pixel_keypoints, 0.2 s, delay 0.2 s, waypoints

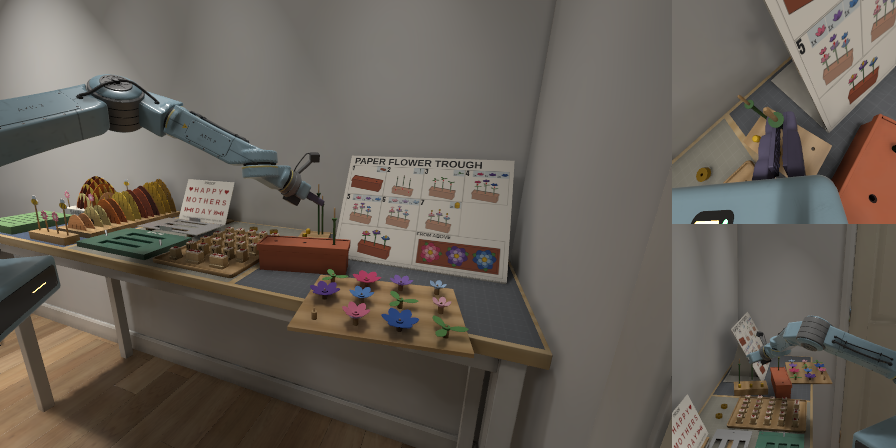R -48 -63 842, 70 41 59, 55 22 -80, 4. Camera 1084, 2 -97 -26

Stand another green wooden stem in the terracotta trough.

R441417454476451453479452460
